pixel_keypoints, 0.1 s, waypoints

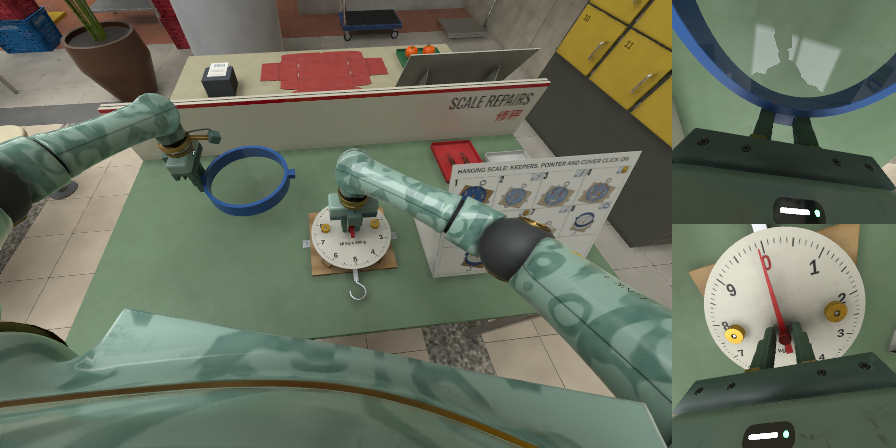R 40 8 656, 1 53 85, 100 -8 4, 24. L -369 -114 683, 0 53 85, 12 84 -52, 24. Base. Head 9 58. Camera 633, 0 -53 -85

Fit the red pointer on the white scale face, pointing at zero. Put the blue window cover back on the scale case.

R517451462507496469523494469 L344386498367442508368433489 B500500500 E504496
